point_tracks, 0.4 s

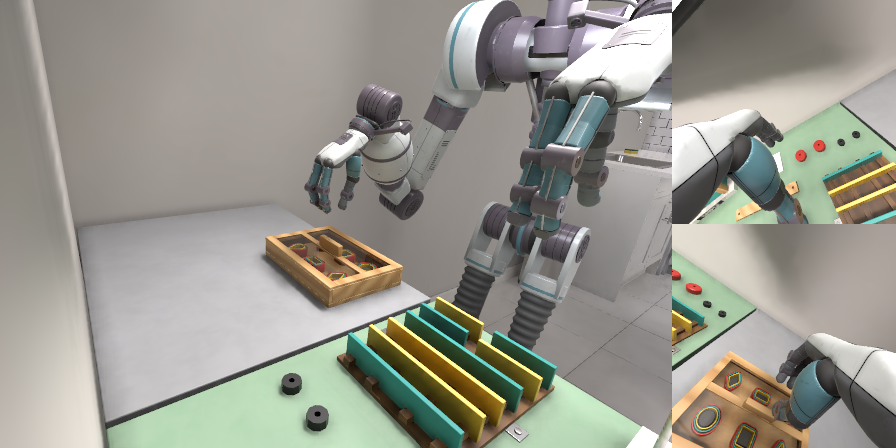R -5 -49 853, -11 94 33, -81 10 -57, 30, tips 21 33 153, 34 83 155, 9 84 154. L 221 -24 357, -7 94 34, 77 -16 61, 119, tips 22 14 152, 30 -130 154, 6 -130 154. Base. Camera 416, 7 -94 -34
0: (338.7, 149.6, 0.814)
1: (341.5, 200.9, 0.868)
2: (323.6, 202.4, 0.839)
3: (0.021, 0.033, 0.153)
4: (0.034, 0.083, 0.155)
5: (0.009, 0.084, 0.154)
10: (602.9, 64.4, 0.317)
11: (588.7, 190.9, 0.400)
12: (531.0, 208.5, 0.315)
13: (0.022, 0.014, 0.152)
14: (0.030, -0.130, 0.154)
15: (0.006, -0.130, 0.154)
base: (0.000, 0.000, 0.000)

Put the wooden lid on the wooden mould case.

done
